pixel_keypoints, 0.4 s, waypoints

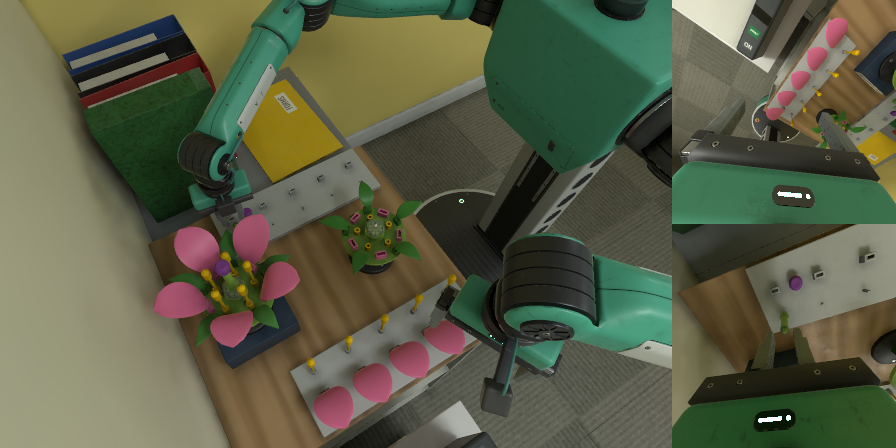R -225 -14 930, 1 49 87, 92 -34 18, 28. L 183 156 552, 1 49 87, -82 -50 29, 110. Base. Camera 1716, -1 -50 -87

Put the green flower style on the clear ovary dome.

R388459545390509540412498540 L673637500 B500500500
